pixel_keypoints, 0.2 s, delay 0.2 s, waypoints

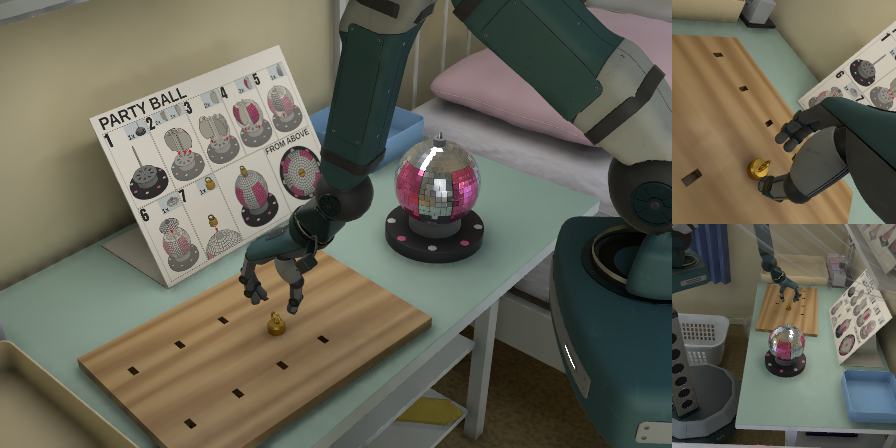R -90 111 1212, 3 84 54, -86 -26 44, 44, tips 15 18 124, 23 77 125, 7 76 125. Base. Camera 833, -1 -84 -55

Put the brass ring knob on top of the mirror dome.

R434533513459642512421621513t500500500i500500500m500500500 B500500500
